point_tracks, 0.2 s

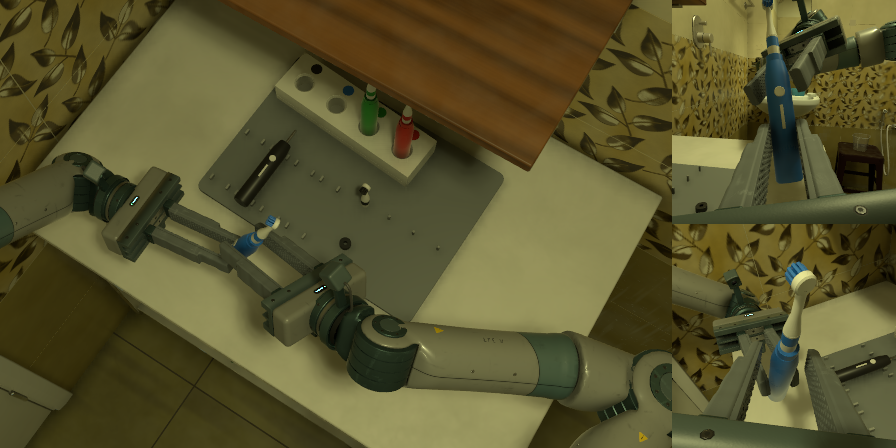R -118 26 1120, -66 -47 59, 75 -42 51, 46. L -145 40 1168, 89 39 -24, -46 76 -47, 26. Base. Camera 2109, 0 -34 -94
0: (303.4, 289.5, 1.050)
1: (224.6, 253.7, 1.104)
2: (264.9, 231.8, 1.137)
10: (155.6, 218.0, 1.197)
11: (220.3, 265.1, 1.158)
12: (237.5, 239.3, 1.179)
base: (0.000, 0.000, 0.000)

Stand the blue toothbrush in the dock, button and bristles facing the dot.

0: (295.0, 297.9, 1.035)
1: (209.9, 270.1, 1.083)
2: (247.2, 240.4, 1.115)
10: (153.1, 220.7, 1.180)
11: (213.8, 267.7, 1.131)
12: (223.6, 257.6, 1.141)
